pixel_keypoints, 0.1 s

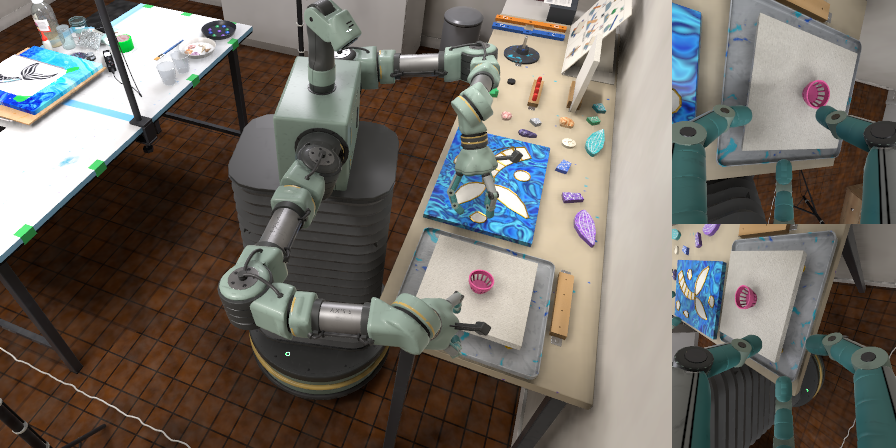R 216 195 1019, 43 17 89, -52 85 9, 49, tips 0 -33 146, 28 16 146, -28 16 146. L 342 -40 1245, 16 92 35, 31 29 -91, 70, tips 0 43 147, 37 -21 147, -37 -21 146. Base. Camera 1074, 0 -68 -73

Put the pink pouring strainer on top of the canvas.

R592647500617627500600667500t500499500i501500500m499500500 L638374507654453501631442507t500500500i500500500m500500500
